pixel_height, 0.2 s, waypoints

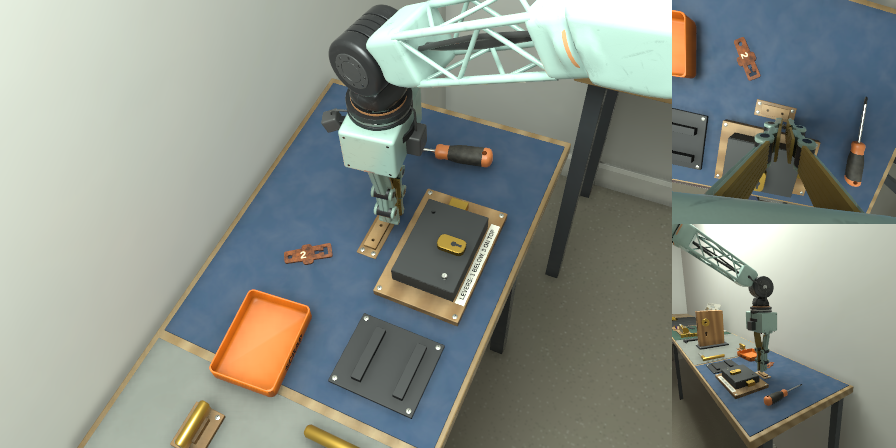R -31 931 673, 0 100 1, 37 -1 93, 8. Camera 990, -11 82 57, 99 13 0

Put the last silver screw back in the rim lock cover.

R416198082499500499492
